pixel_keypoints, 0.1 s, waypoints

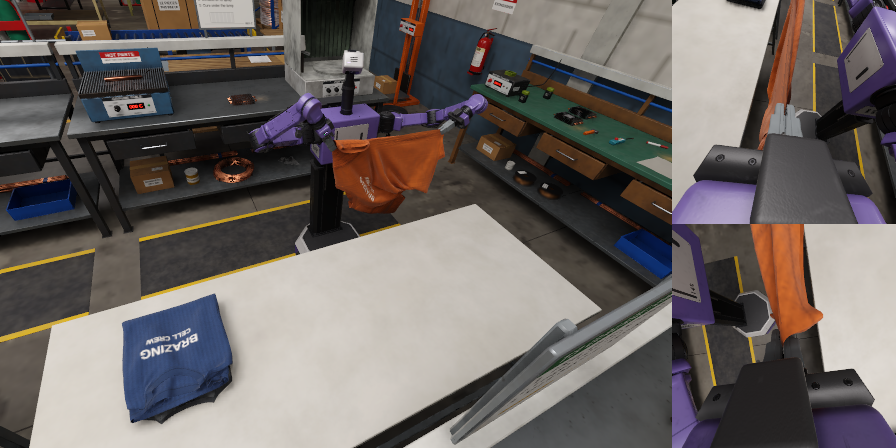R -18 -320 1322, 39 52 76, 43 63 -65, 7. L 513 -452 1543, -80 59 5, -43 -63 65, 3. Base. Camera 1909, 7 -74 -67

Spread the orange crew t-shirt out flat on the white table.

R484345495494375499498382492 L619344503599365501601367506 B500500499
